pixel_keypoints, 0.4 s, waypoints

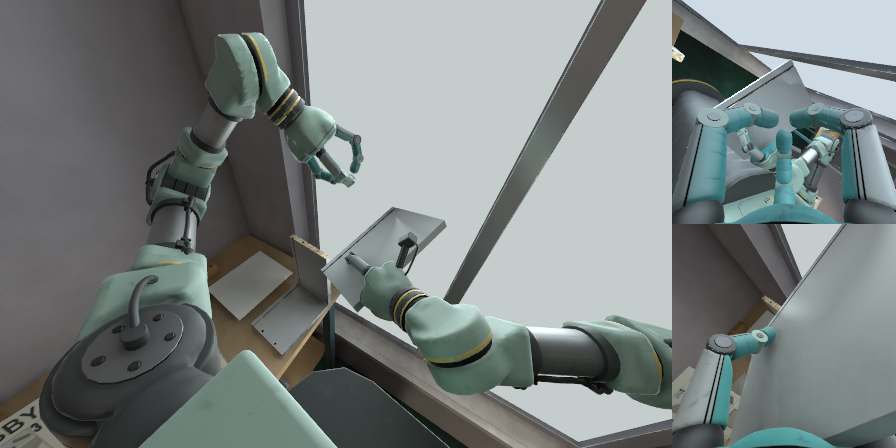R 43 88 464, -39 -20 90, 61 68 41, 7, tips 0 -18 146, 4 7 141, -5 6 143. L 31 -90 440, 66 55 50, 60 -80 9, 15, tips 0 16 133, 13 -7 132, -13 -8 133. Base. Head 39 39. Camera 1510, 0 -78 -63

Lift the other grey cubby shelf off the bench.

R555603498511547481528576516t499538474i467472443m536475451 L470361502519422501510438502t500500500i500500500m500500500 B503498461
